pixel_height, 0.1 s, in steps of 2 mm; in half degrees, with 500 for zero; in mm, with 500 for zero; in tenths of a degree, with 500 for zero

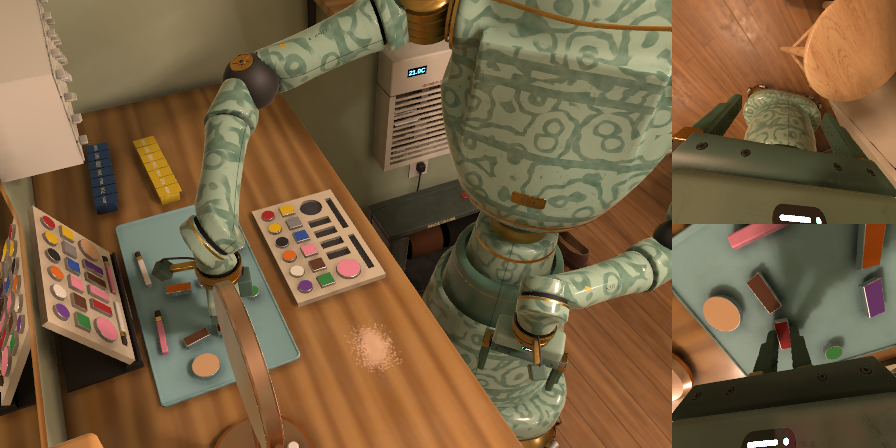R -169 827 609, 0 100 1, -24 -1 97, 17. L 332 965 604, 0 100 0, -93 0 36, 110. Base. Camera 1651, 1 70 71, 100 -1 0

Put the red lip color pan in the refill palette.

R230314419500499500497 L515371343 B500500500
